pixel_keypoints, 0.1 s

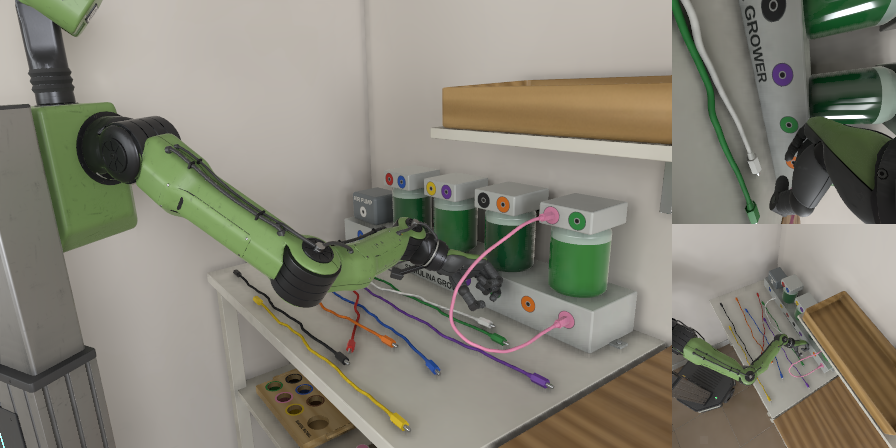R 313 163 1010, 53 78 -34, 76 -26 60, 14, tips 17 26 106, 18 65 107, 6 44 74, -10 40 66. Base. Camera 508, -6 -96 -28

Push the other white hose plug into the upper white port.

R620561510646641511658631513t500500501i499503500m499500501r500499500 B500500500
